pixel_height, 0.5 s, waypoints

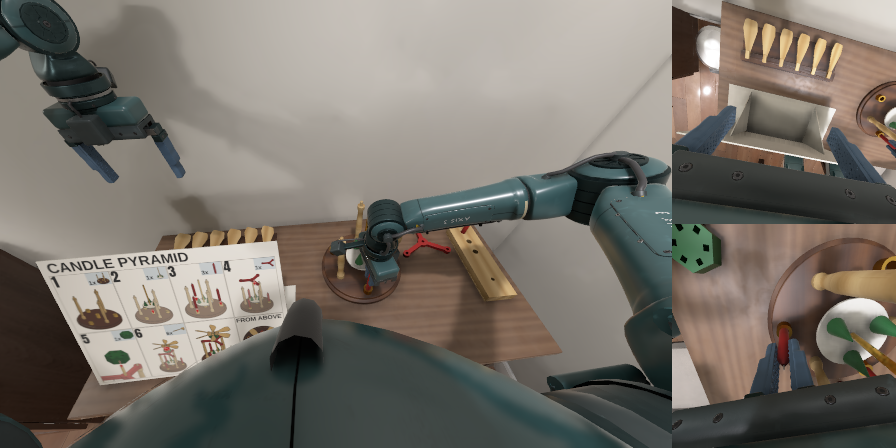R 87 500 273, 0 100 1, -28 -1 96, 13. L -356 245 350, 0 100 -1, 99 0 12, 110. Base. Head -7 48. Camera 603, 0 74 67, 100 0 0

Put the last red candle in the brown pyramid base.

R370277103499500500515 L143171358501500500500 B500500500
